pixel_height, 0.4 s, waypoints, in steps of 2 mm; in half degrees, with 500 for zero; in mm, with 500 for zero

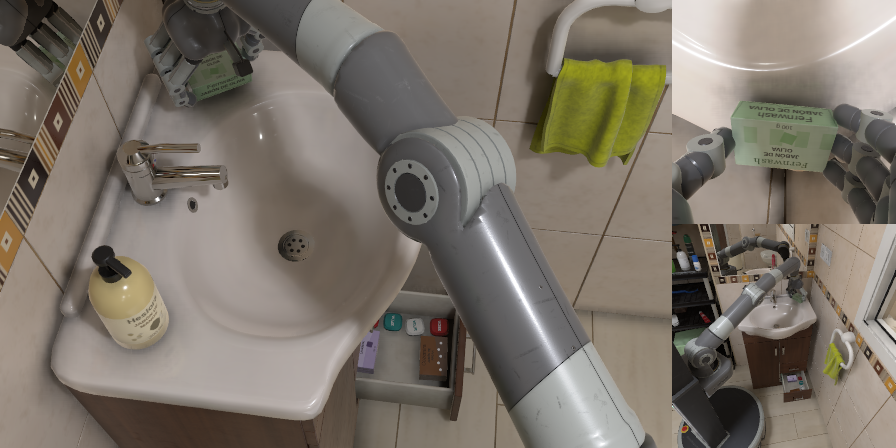R -217 830 816, -14 95 26, -88 0 -47, 85, tips 0 -56 176, 30 52 178, 0 52 178, -30 51 178. Camera 1709, -4 84 54, 100 5 0

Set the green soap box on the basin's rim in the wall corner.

R211066430501501500485t500516499i500492499m500492499r500493499
